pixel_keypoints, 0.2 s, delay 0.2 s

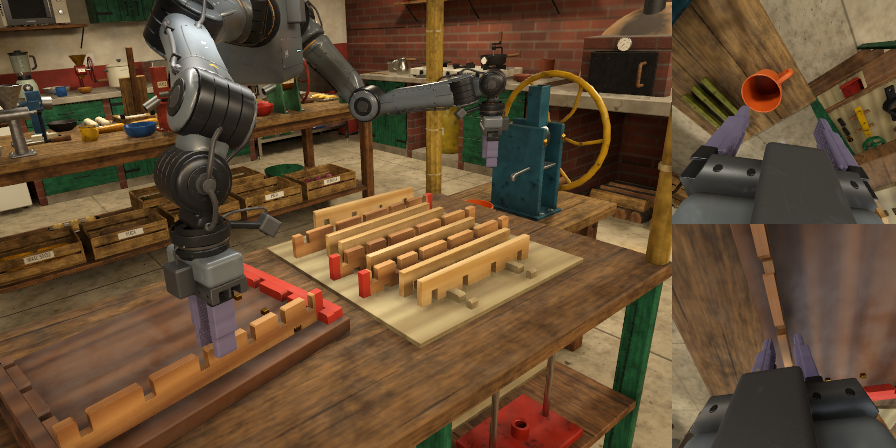R -150 144 647, 4 94 34, -71 -21 67, 28. L 437 -189 1474, 6 93 36, -16 37 -92, 94. Base. Camera 435, -6 -93 -36

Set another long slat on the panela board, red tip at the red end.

R366527494390670494369650494 L653332497653403497649388498 B500500500
